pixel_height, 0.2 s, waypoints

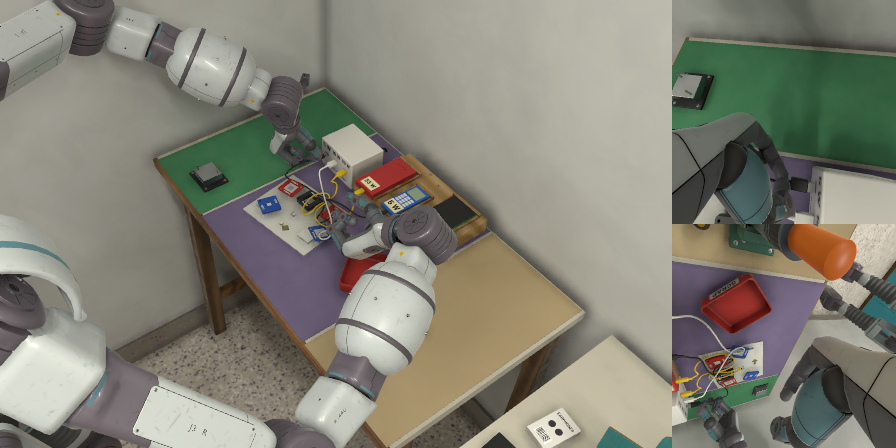R 27 1022 985, -39 6 92, -59 75 -30, 12, tips 21 35 153, 23 81 155, 9 54 93. L -50 1190 1307, 64 77 0, 73 -60 -33, 0, tips 25 -48 134, 28 -64 136, 9 -56 78. Base. Camera 1234, 1 74 68, 100 -1 0

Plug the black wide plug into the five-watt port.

R344207212500500500501t500500500i500500500m500500500 L312161045500500500501t501490495i502510494m500500500 B500500500
